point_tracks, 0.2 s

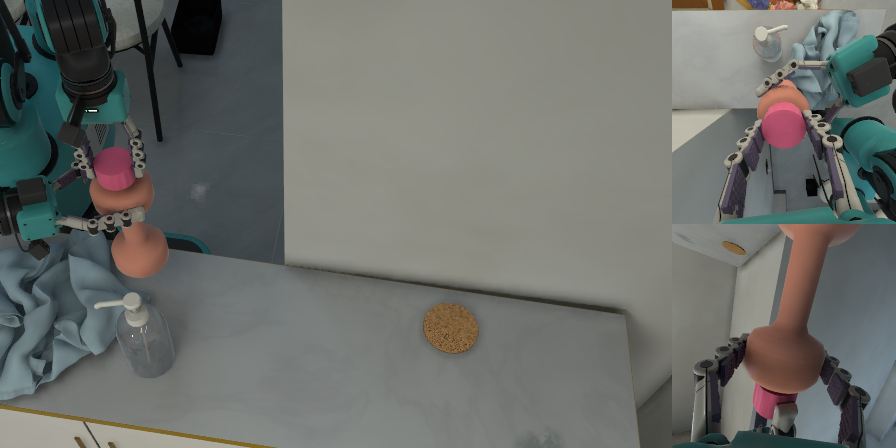R -318 -53 1113, 91 -22 36, -39 -75 53, 90. L -324 -87 1061, -5 59 81, -100 3 -8, 54. Camera 1156, 5 -59 -81
0: (45.0, 204.6, 1.069)
1: (136.3, 215.1, 1.084)
2: (119.0, 162.8, 1.142)
10: (95.8, 104.1, 0.965)
11: (87.2, 163.8, 1.058)
12: (139.0, 162.9, 1.065)

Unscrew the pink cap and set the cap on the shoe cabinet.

0: (45.2, 204.5, 1.069)
1: (135.5, 212.4, 1.087)
2: (120.0, 165.3, 1.139)
10: (95.1, 104.0, 0.964)
11: (90.6, 163.8, 1.058)
12: (134.8, 162.6, 1.064)
